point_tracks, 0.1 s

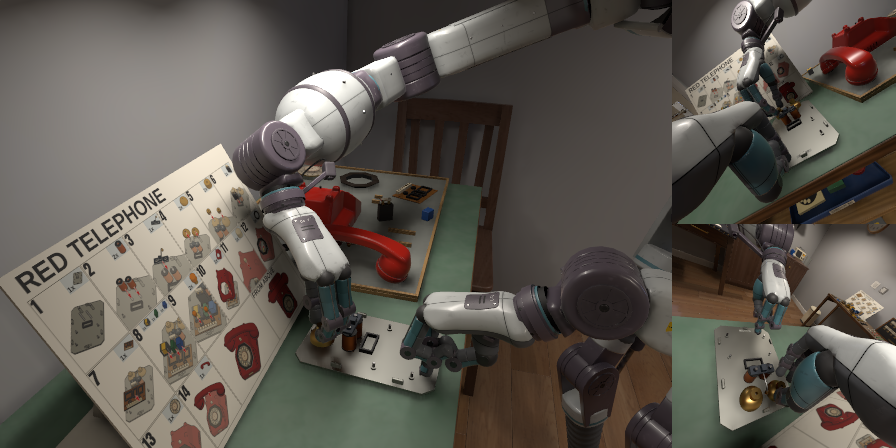R -20 140 720, 2 91 41, 48 35 -80, 19, tips 21 38 154, 34 78 154, 9 78 155. L 130 200 677, -27 82 51, 91 39 -14, 0, tips 30 -54 100, 26 -61 154, 8 -54 93. Base. Camera 503, 1 -90 -44
0: (319.3, 245.6, 0.671)
1: (315.7, 311.9, 0.735)
2: (328.0, 325.5, 0.704)
3: (0.021, 0.038, 0.154)
4: (0.034, 0.078, 0.154)
5: (0.009, 0.078, 0.155)
10: (463.5, 304.2, 0.616)
11: (435.6, 370.9, 0.676)
12: (422.0, 364.8, 0.679)
13: (0.030, -0.054, 0.100)
14: (0.026, -0.061, 0.154)
15: (0.008, -0.054, 0.093)
base: (0.000, 0.000, 0.000)

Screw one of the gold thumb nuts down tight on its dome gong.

0: (318.4, 249.4, 0.674)
1: (315.0, 315.0, 0.739)
2: (327.1, 328.5, 0.708)
3: (0.021, 0.039, 0.154)
5: (0.009, 0.077, 0.155)
10: (458.5, 308.2, 0.620)
11: (432.9, 374.6, 0.679)
12: (419.4, 368.4, 0.683)
13: (0.030, -0.055, 0.100)
14: (0.024, -0.065, 0.154)
